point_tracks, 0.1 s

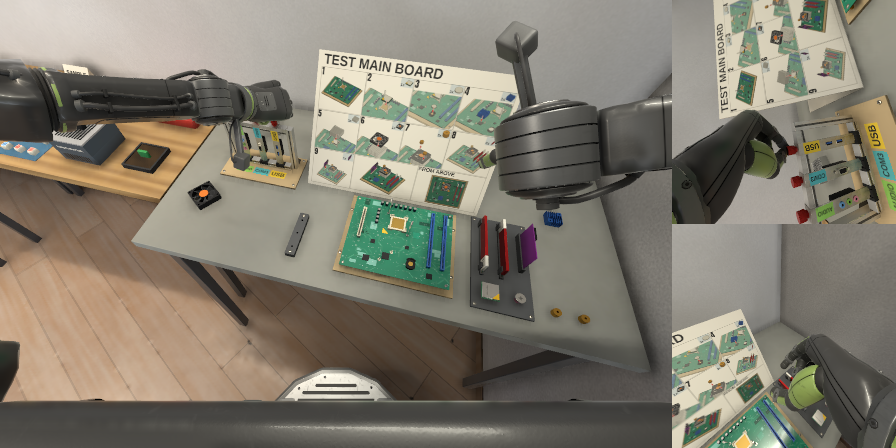R 246 -96 438, -9 -1 100, 97 -23 8, 19, tips 15 23 125, 15 70 125, 6 44 74, -10 40 66, -21 39 60. L -144 -245 682, -23 -18 96, -95 27 -18, 0, tips 10 -49 118, 16 -54 125, 7 -45 64, -10 -42 57, -22 -41 52. Base. Head 0 56. Camera 584, 0 -55 -83
0: (573.6, 134.1, 0.318)
1: (489.1, 160.4, 0.436)
2: (513.2, 155.0, 0.439)
3: (0.015, 0.023, 0.125)
4: (0.015, 0.070, 0.125)
5: (0.006, 0.044, 0.074)
6: (-0.010, 0.040, 0.066)
7: (-0.021, 0.039, 0.060)
10: (274.0, 106.2, 0.567)
11: (268.1, 117.6, 0.680)
12: (276.6, 115.8, 0.684)
13: (0.010, -0.049, 0.118)
14: (0.016, -0.054, 0.125)
15: (0.007, -0.045, 0.064)
16: (-0.010, -0.042, 0.057)
17: (-0.022, -0.041, 0.052)
base: (0.000, 0.000, 0.000)
head: (0.000, 0.979)

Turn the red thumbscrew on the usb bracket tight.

0: (574.5, 134.8, 0.317)
1: (489.5, 161.0, 0.435)
2: (513.7, 155.5, 0.438)
4: (0.014, 0.070, 0.125)
5: (0.006, 0.044, 0.073)
7: (-0.021, 0.039, 0.059)
10: (273.2, 107.4, 0.564)
11: (264.5, 119.5, 0.676)
12: (278.3, 116.5, 0.682)
13: (0.013, -0.026, 0.123)
14: (0.016, -0.068, 0.127)
15: (0.006, -0.044, 0.070)
16: (-0.010, -0.040, 0.062)
17: (-0.021, -0.039, 0.059)
